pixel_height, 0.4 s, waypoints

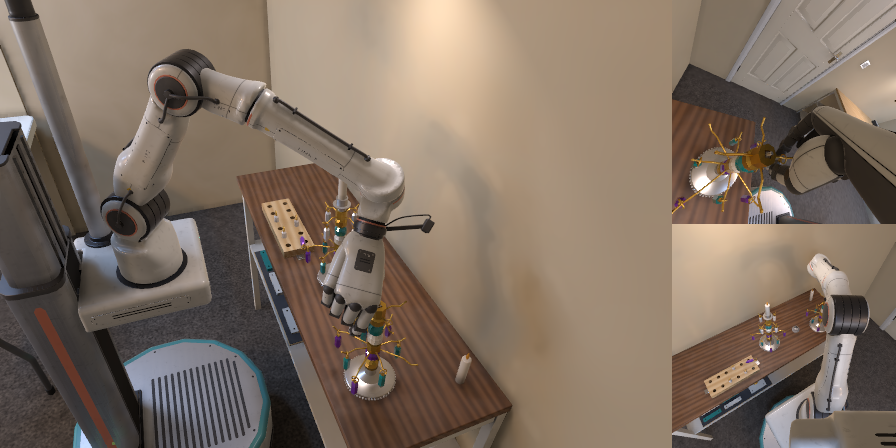R 56 725 624, -19 98 8, -15 6 -99, 0, tips 29 51 176, 29 83 178, 7 57 90, -13 53 84, -30 54 77. Base. Camera 945, 2 60 80, 100 -3 0

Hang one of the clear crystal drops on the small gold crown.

R351320219500500500518t510480499i499509500m500500500r500500500l501500500 B500500500
